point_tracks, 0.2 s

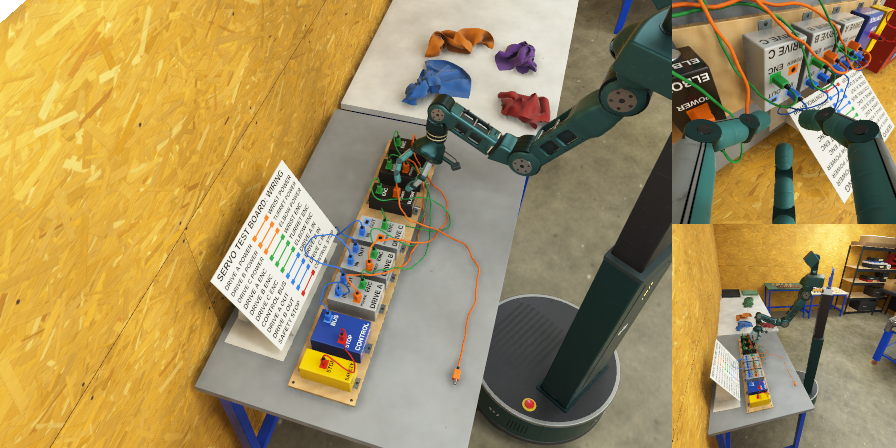R 207 -119 1835, -54 81 23, -57 -15 -81, 32, tips 0 -24 152, 22 12 153, -21 12 153. Base. Camera 1556, -5 -62 -78
0: (429.0, 147.9, 1.807)
1: (409.7, 184.0, 1.856)
2: (401.2, 180.4, 1.814)
3: (0.000, -0.024, 0.152)
4: (0.022, 0.012, 0.153)
5: (-0.021, 0.012, 0.153)
base: (0.000, 0.000, 0.000)

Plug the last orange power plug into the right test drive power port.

0: (435.1, 164.9, 1.784)
1: (413.4, 201.2, 1.821)
2: (403.3, 194.1, 1.786)
4: (0.022, 0.013, 0.152)
5: (-0.021, 0.013, 0.153)
